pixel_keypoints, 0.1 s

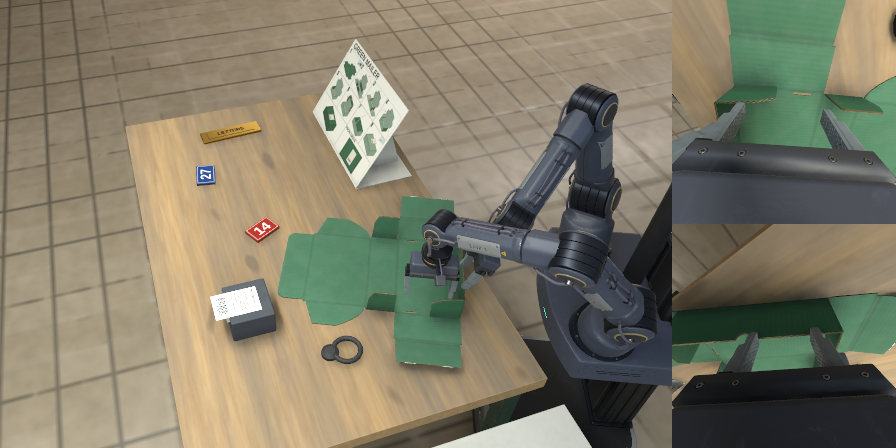R 335 128 1646, -38 62 69, -10 71 -70, 66. L 231 166 1592, -2 70 71, -100 -8 5, 98. Base. Camera 1350, 3 -70 -72

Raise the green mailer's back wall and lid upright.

R651535506626558505628596505 L583541511555586510601592511
